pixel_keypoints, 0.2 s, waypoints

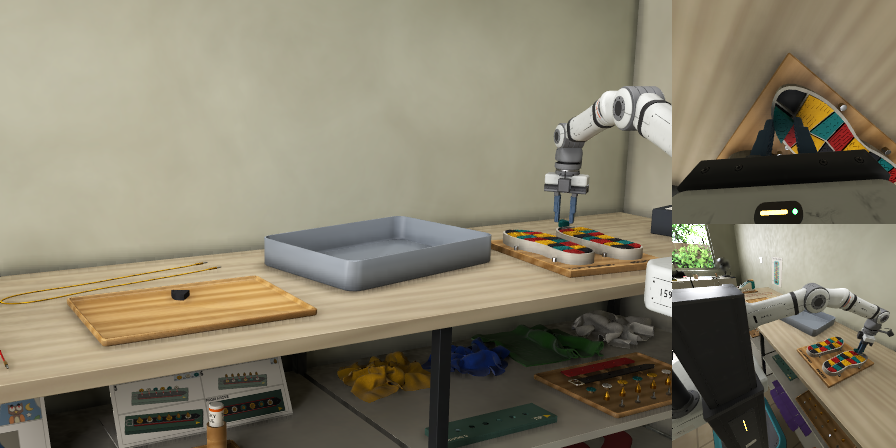R 623 -16 2330, -2 98 19, 91 10 -41, 28. Base. Camera 492, 1 -98 -19

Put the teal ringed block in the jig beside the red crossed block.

R728428501718492500732494501 B500500500
